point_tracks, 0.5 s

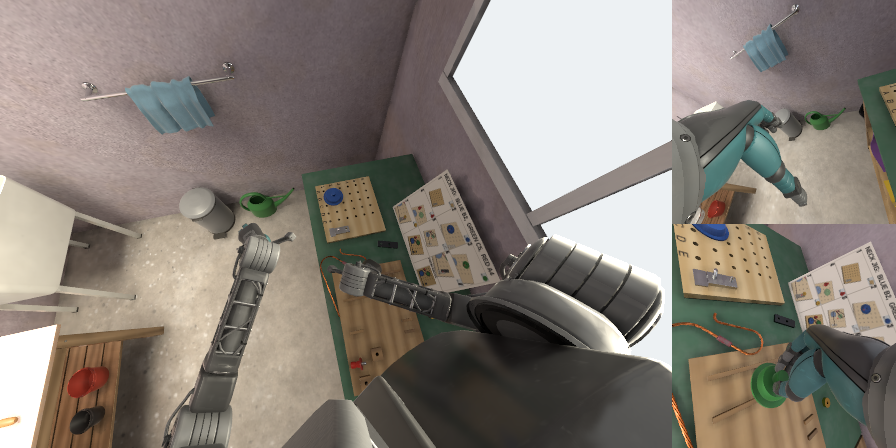R 106 200 812, 2 64 77, 60 -63 50, 13, tips 15 30 124, 24 58 125, 7 59 125, -10 43 56. L -230 59 717, 0 36 93, 67 69 -27, 96, tips 15 12 123, 21 -106 124, 4 -106 125, -13 -107 122. Base. Camera 971, 0 -36 -93
0: (367.0, 261.6, 0.719)
1: (361.6, 281.8, 0.803)
2: (366.6, 274.9, 0.820)
3: (0.015, 0.030, 0.124)
4: (0.024, 0.058, 0.125)
5: (0.007, 0.059, 0.125)
6: (-0.010, 0.043, 0.056)
10: (249.8, 228.8, 0.606)
11: (273.9, 254.7, 0.702)
12: (252.7, 228.8, 0.733)
13: (0.015, 0.012, 0.123)
14: (0.021, -0.106, 0.124)
15: (0.004, -0.106, 0.125)
16: (-0.013, -0.107, 0.122)
base: (0.000, 0.000, 0.000)

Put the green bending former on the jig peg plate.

0: (366.8, 229.2, 0.756)
1: (361.8, 247.8, 0.851)
2: (364.9, 244.2, 0.859)
3: (0.017, 0.049, 0.118)
4: (0.022, 0.048, 0.121)
5: (0.006, 0.051, 0.121)
6: (-0.010, 0.042, 0.057)
10: (249.9, 228.8, 0.606)
11: (273.9, 254.7, 0.702)
12: (252.8, 228.9, 0.733)
